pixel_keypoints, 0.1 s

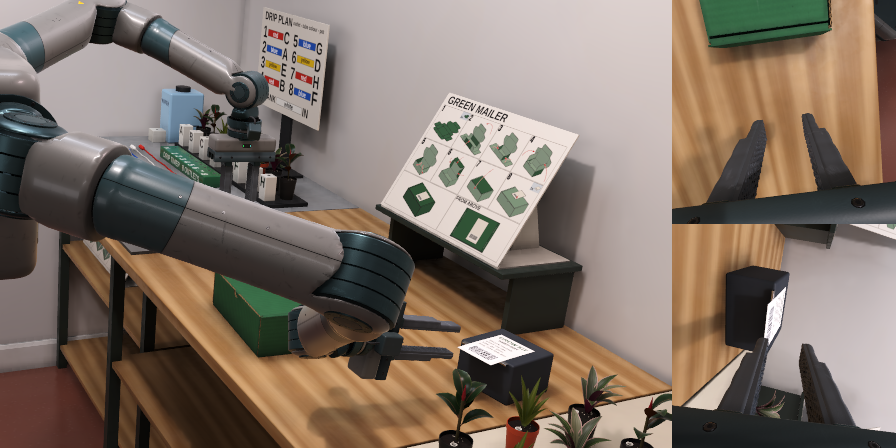R 181 189 1523, 84 12 53, 24 -95 -18, 34. L -204 -18 1914, -11 95 29, -88 4 -46, 40. Base. Camera 721, 11 -95 -29

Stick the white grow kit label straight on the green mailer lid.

R556674506610700505619659506 L405401500 B500500500
